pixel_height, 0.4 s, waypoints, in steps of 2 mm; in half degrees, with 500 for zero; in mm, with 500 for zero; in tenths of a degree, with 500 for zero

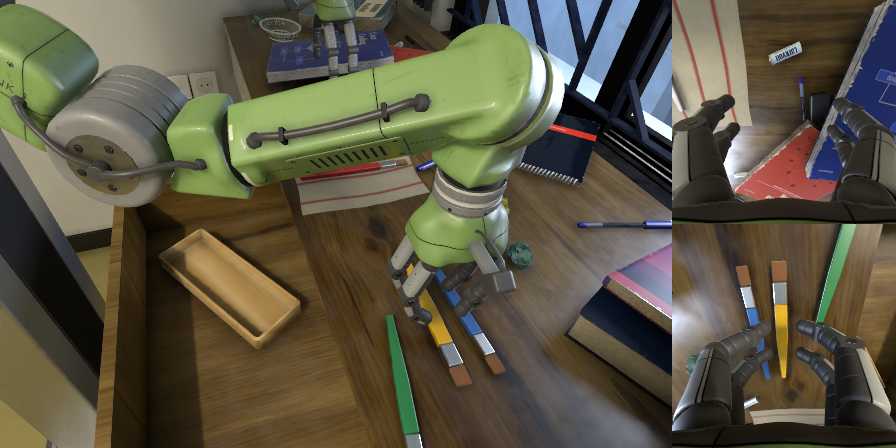R 117 403 301, 0 100 0, -97 0 -23, 27, tips 18 -21 146, 18 22 147, -18 21 147, -18 -22 147. L -3 367 839, 0 100 0, -27 0 96, 110, tips 18 63 147, 18 -63 147, -18 -63 147, -18 63 147. Base. Camera 1256, 0 69 72, 100 0 0

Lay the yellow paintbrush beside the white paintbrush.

R432316407500500500501t500500500i500500500m500500500r500500500 L333063444500500500501t500500500i500500500m500500500r500500500 B500500500
